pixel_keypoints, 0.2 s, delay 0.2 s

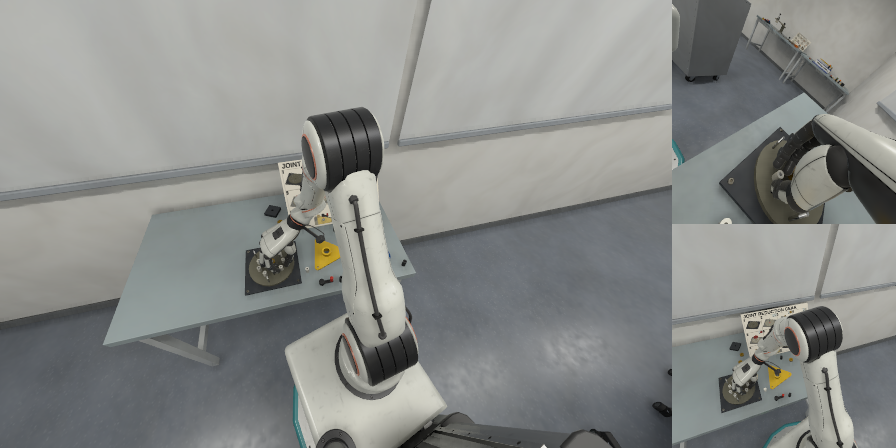R -209 157 853, -7 67 74, -88 30 -36, 17, tips 21 48 177, 34 85 178, 9 86 178, -14 58 86, -31 56 78. Camera 804, 0 -64 -77

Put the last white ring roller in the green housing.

R441527483450552488439561480t500500500r500498506l501500505
